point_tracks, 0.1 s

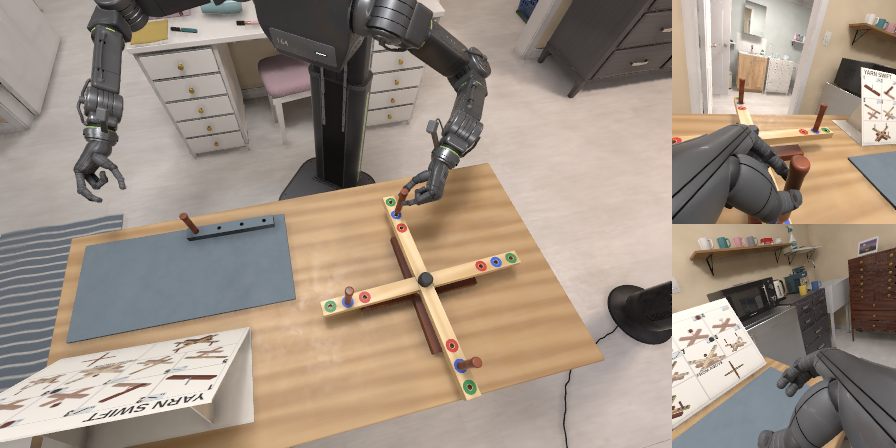R -523 -75 716, 50 84 20, -79 54 -30, 44, tips 12 11 104, 20 68 105, 5 68 105, -8 34 55, -17 33 50. L 163 -60 737, -78 43 46, -20 -86 47, 4, tips 12 -27 104, 13 -50 106, 6 -37 52, -9 -36 47, -18 -35 43. Base. Camera 767, 1 -48 -88
0: (73.4, 144.1, 0.692)
1: (121.9, 183.6, 0.725)
2: (93.9, 197.7, 0.706)
3: (0.012, 0.011, 0.104)
4: (0.020, 0.068, 0.105)
5: (0.005, 0.068, 0.105)
6: (-0.008, 0.034, 0.055)
7: (-0.017, 0.033, 0.050)
10: (451.7, 172.2, 0.681)
11: (402.1, 193.5, 0.742)
12: (405.2, 201.9, 0.731)
13: (0.012, -0.027, 0.104)
14: (0.013, -0.050, 0.106)
15: (0.006, -0.037, 0.052)
16: (-0.009, -0.036, 0.047)
17: (-0.018, -0.035, 0.043)
base: (0.000, 0.000, 0.000)

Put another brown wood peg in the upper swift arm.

0: (73.4, 144.2, 0.692)
1: (122.0, 183.7, 0.725)
2: (93.9, 197.8, 0.706)
3: (0.012, 0.012, 0.104)
6: (-0.008, 0.034, 0.054)
10: (450.2, 173.8, 0.687)
11: (401.4, 195.4, 0.748)
12: (403.9, 202.4, 0.738)
13: (0.014, -0.038, 0.101)
14: (0.015, -0.039, 0.102)
16: (-0.009, -0.035, 0.047)
